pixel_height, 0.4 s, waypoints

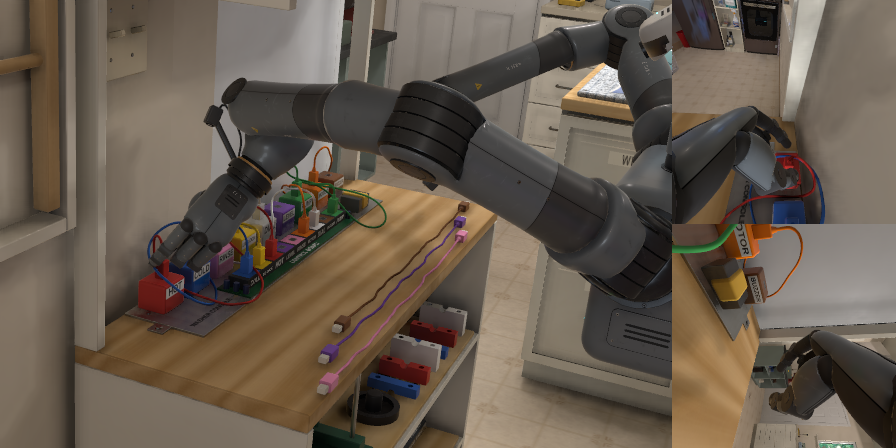R 198 528 1820, 27 64 72, -82 -25 52, 18, tips 17 22 123, 26 70 125, 6 44 75, -13 40 67. L -184 521 1262, -59 77 24, 14 -20 97, 18, tips 16 -23 123, 26 -70 125, 6 -44 75, -13 -40 66. Base. Camera 607, 3 34 94, 100 -8 0

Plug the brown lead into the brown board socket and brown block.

R416161079500500500499t500500500i500500500m500500500r500500500 L239230133468525486499t500499500i500500499m500500500r500500500 B500500500
